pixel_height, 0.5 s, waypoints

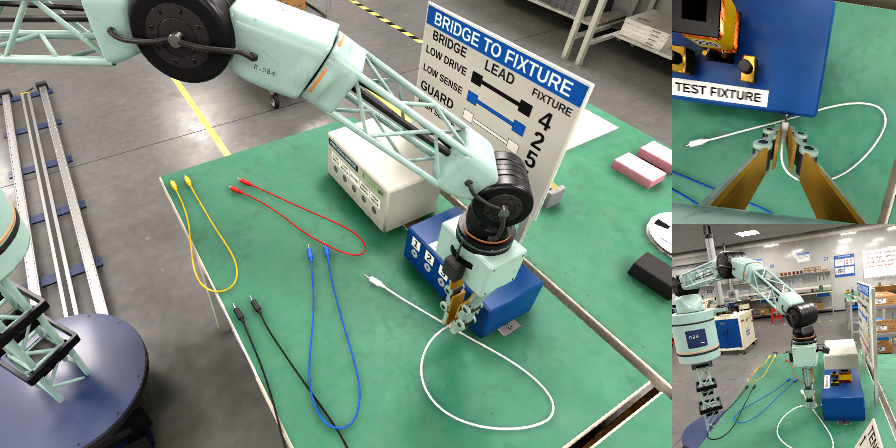R 244 779 518, 0 100 0, 50 0 -87, 11. Base. Camera 841, 0 71 71, 100 -1 0

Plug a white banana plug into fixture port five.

R463313062500499500489 B500500500
